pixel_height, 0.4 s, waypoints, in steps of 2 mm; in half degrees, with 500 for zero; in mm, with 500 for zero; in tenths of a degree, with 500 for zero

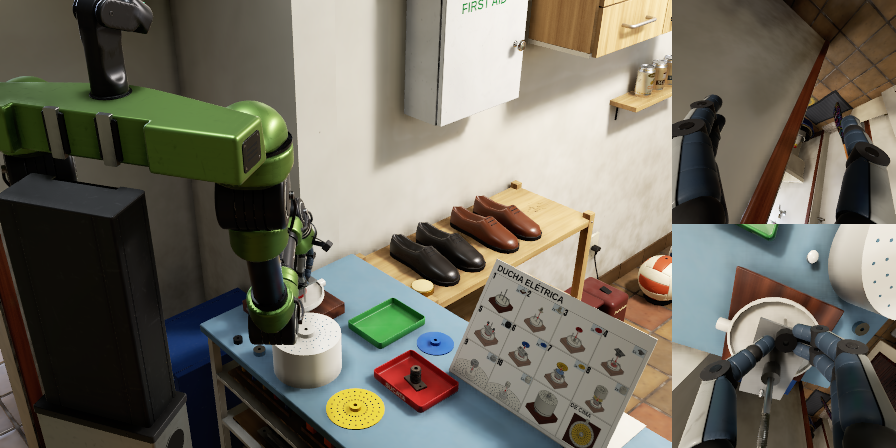R -104 1128 1725, 1 100 0, -38 0 -93, 19, tips 0 -19 145, 12 18 146, -12 17 146. L -855 1017 1924, -21 88 43, -37 33 -87, 126, tips 0 75 145, 12 -74 147, -12 -74 147. Base. Camera 2129, -1 49 87, 100 2 0

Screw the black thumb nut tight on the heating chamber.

R304276501500584500482t500514493i500489496m500489496 L035207556500500500500 B500500500
